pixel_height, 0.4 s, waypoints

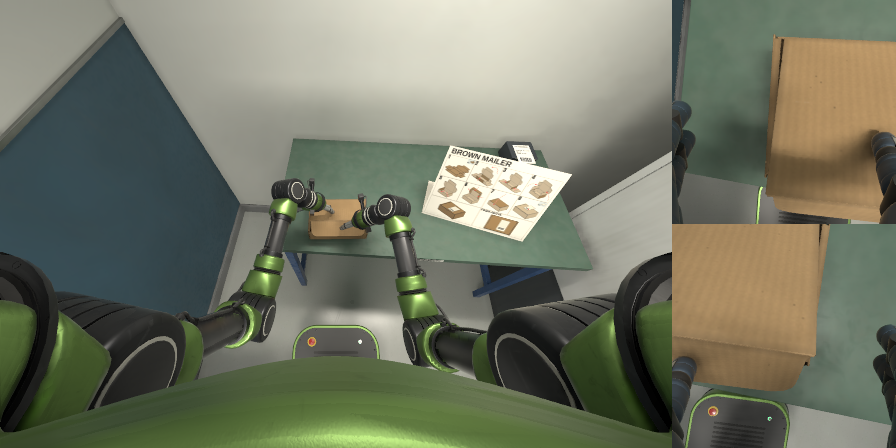R 96 804 433, 0 92 38, 96 -10 24, 126, tips 0 -75 145, 12 74 147, -12 74 147. L -89 799 483, -10 95 31, 99 10 -1, 126, tips 0 75 146, 12 -74 147, -12 -74 147. Base. Head 0 62. Camera 937, 0 88 47, 100 0 0

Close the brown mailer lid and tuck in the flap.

R360225112500501499500t500502501i500500500m500500500 L312212127t500499500i500501500m500500500
